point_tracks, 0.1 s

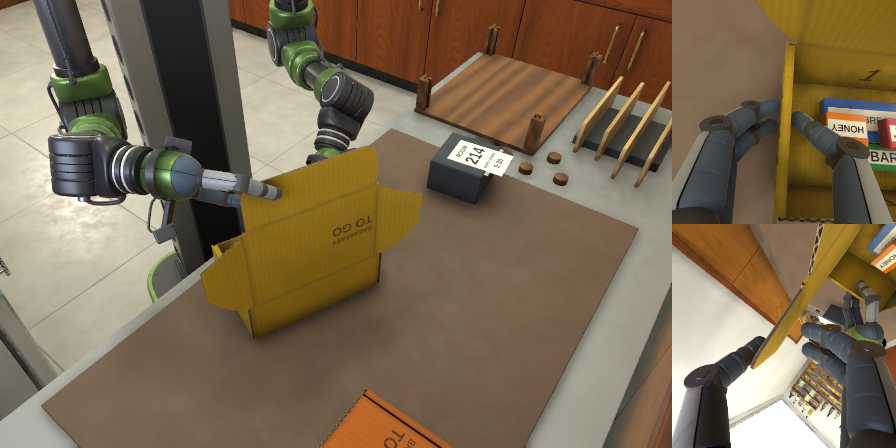R -94 -39 699, 91 17 37, -38 2 93, 33, tips 0 -25 144, 12 25 146, -12 26 146. L 33 11 946, 33 94 8, -87 34 -36, 11, tips 0 15 145, 12 -13 147, -12 -14 147. Base. Camera 733, 0 -73 -68
0: (168.9, 174.1, 0.655)
1: (268.5, 191.5, 0.674)
2: (258.2, 194.6, 0.724)
3: (0.000, -0.025, 0.144)
4: (0.012, 0.025, 0.146)
5: (-0.012, 0.026, 0.146)
10: (330.7, 164.7, 0.936)
11: (345.8, 232.0, 0.940)
12: (360.8, 226.0, 0.951)
13: (0.000, 0.015, 0.145)
14: (0.012, -0.013, 0.147)
15: (-0.012, -0.014, 0.147)
base: (0.000, 0.000, 0.000)

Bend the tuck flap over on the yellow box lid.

0: (167.9, 173.0, 0.656)
1: (265.5, 190.8, 0.684)
2: (258.8, 193.1, 0.717)
3: (0.000, -0.013, 0.141)
4: (0.012, 0.016, 0.144)
5: (-0.012, 0.016, 0.143)
10: (330.6, 164.6, 0.936)
11: (347.8, 231.1, 0.942)
12: (358.8, 226.6, 0.950)
13: (0.000, 0.013, 0.145)
14: (0.012, -0.008, 0.147)
15: (-0.012, -0.008, 0.147)
